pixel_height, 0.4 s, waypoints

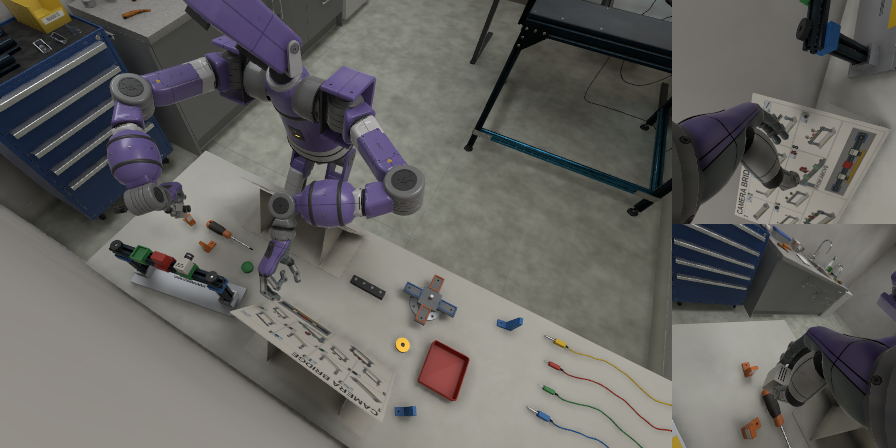R -490 864 579, 1 100 1, -11 -1 99, 24, tips 15 27 124, 24 67 125, 6 67 125, -10 43 55. L -127 840 315, 41 78 -47, 75 0 66, 53, tips 15 -12 124, 23 -81 125, 6 -81 125, -10 -40 66. Base. Camera 1063, 1 85 52, 100 -1 0

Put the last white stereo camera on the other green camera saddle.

R151218241499447502485t502524492i499487496m499489495r500499501 L285286222500500500501t500500500i500500500m500501500r500500500 B500500500
